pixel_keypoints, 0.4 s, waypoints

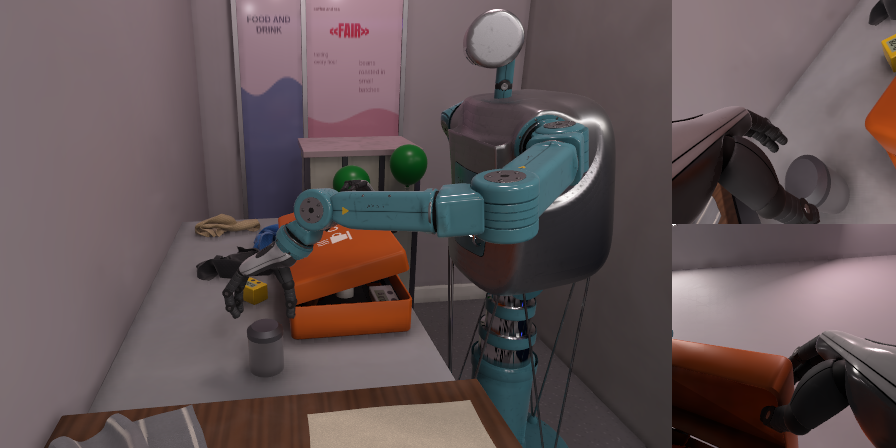R 39 -58 1398, -57 43 -70, -27 -90 -33, 34, tips 15 22 124, 21 70 125, 4 71 125. L -128 152 884, -1 95 31, 99 4 -12, 80, tips 15 1 124, 22 -94 126, 4 -95 126. Base. Camera 1340, 0 -95 -31

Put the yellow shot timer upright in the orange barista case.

R535443500514477498511459502t500509499i500494499m500496499 L413500526444595523389589527t500501500i500500500m500500500 B500500500
